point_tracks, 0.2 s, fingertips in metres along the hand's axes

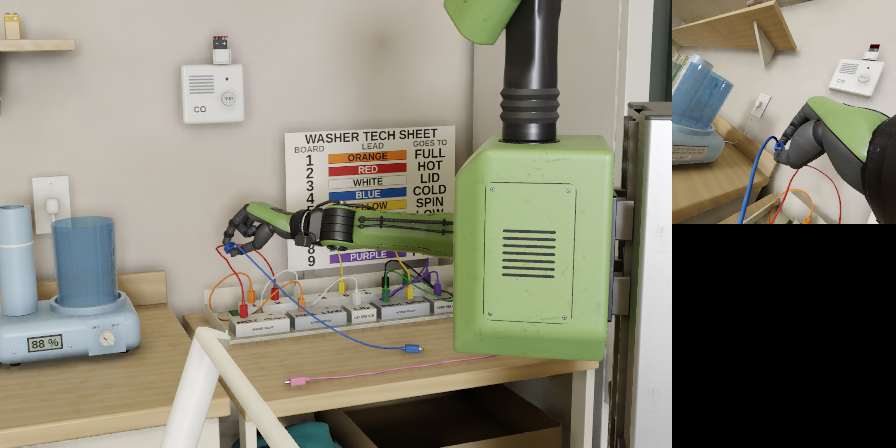R -196 39 1706, -71 59 38, -55 -80 23, 2, tips 15 33 124, 16 58 125, 7 44 66, -10 42 59. Base. Camera 542, -1 -98 -19
0: (274.5, 205.2, 1.660)
1: (234.1, 248.3, 1.704)
2: (227.9, 238.7, 1.709)
3 thumb: (0.015, 0.033, 0.124)
4 index: (0.016, 0.058, 0.125)
5 middle: (0.007, 0.044, 0.066)
6 ring: (-0.010, 0.042, 0.059)
base: (0.000, 0.000, 0.000)

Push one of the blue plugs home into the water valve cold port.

0: (275.2, 204.2, 1.668)
1: (236.1, 247.3, 1.713)
2: (231.5, 238.8, 1.721)
3 thumb: (0.016, 0.039, 0.123)
4 index: (0.017, 0.052, 0.125)
